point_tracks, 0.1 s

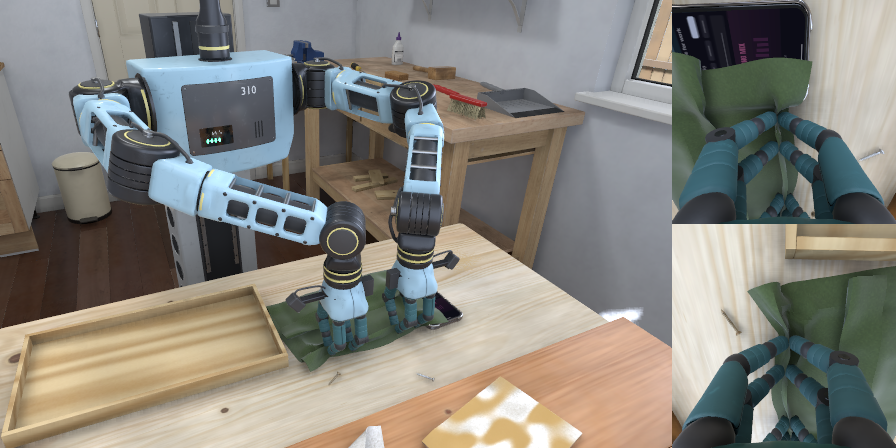R 9 203 783, -1 88 48, -41 -44 80, 0, tips 19 -2 130, 19 12 131, -19 8 132, -19 -7 131. L 129 178 835, -1 88 47, 41 43 -80, 0, tips 18 1 131, 19 -15 131, -19 -13 130, -19 2 130. Base. Camera 561, 1 -88 -47
0: (341.4, 285.0, 0.726)
1: (343.1, 346.8, 0.775)
2: (338.1, 339.2, 0.791)
3: (0.019, -0.002, 0.130)
4: (0.019, 0.012, 0.131)
5: (-0.019, 0.008, 0.132)
6: (-0.019, -0.007, 0.131)
10: (412.6, 266.0, 0.779)
11: (409.7, 325.3, 0.827)
12: (403.7, 318.6, 0.843)
13: (0.018, 0.001, 0.131)
14: (0.019, -0.015, 0.131)
15: (-0.019, -0.013, 0.130)
16: (-0.019, 0.002, 0.130)
base: (0.000, 0.000, 0.000)

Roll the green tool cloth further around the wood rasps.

0: (341.0, 279.1, 0.723)
1: (342.3, 341.8, 0.771)
2: (337.3, 334.3, 0.787)
3: (0.019, 0.010, 0.124)
4: (0.019, -0.007, 0.121)
5: (-0.019, -0.016, 0.120)
6: (-0.019, 0.015, 0.120)
10: (412.5, 259.7, 0.776)
11: (409.5, 319.5, 0.824)
12: (403.5, 312.9, 0.840)
13: (0.018, -0.012, 0.124)
14: (0.019, 0.005, 0.122)
15: (-0.019, 0.005, 0.122)
16: (-0.019, -0.014, 0.121)
